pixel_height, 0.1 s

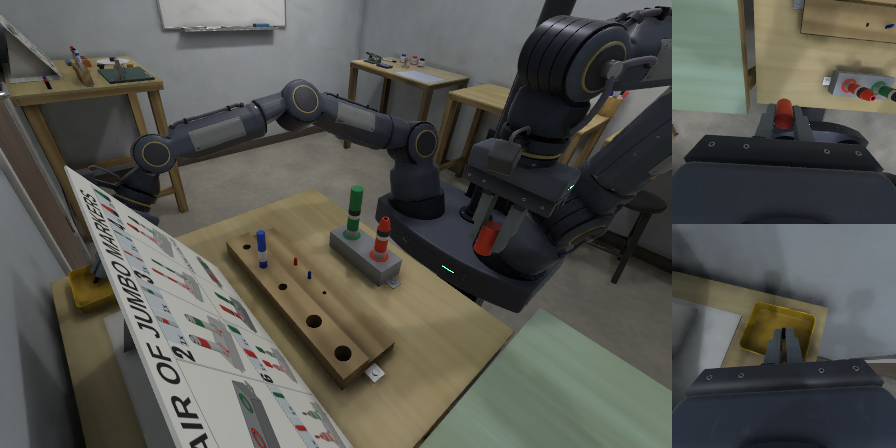R -385 437 413, -33 73 -60, -87 0 49, 5. L 231 271 351, 0 100 0, -64 0 76, 24. Base. Camera 468, 4 60 80, 100 -7 0

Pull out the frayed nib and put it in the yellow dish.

R102270027500500500519 L488235197500500500476 B500500500
